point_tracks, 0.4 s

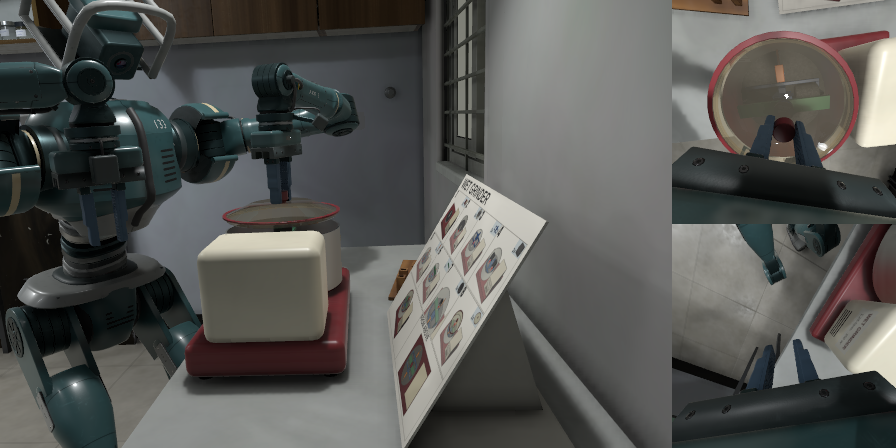R -324 15 737, 5 98 22, 80 -17 58, 26. L -104 -53 974, 5 98 19, -39 19 -90, 27. Base. Camera 379, -5 -98 -20
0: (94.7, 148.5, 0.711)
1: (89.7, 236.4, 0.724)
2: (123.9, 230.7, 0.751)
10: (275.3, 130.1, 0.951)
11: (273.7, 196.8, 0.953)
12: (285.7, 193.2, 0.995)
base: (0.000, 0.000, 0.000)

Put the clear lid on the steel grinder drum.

10: (275.9, 137.2, 0.953)
11: (276.2, 203.1, 0.961)
12: (284.5, 200.4, 0.991)
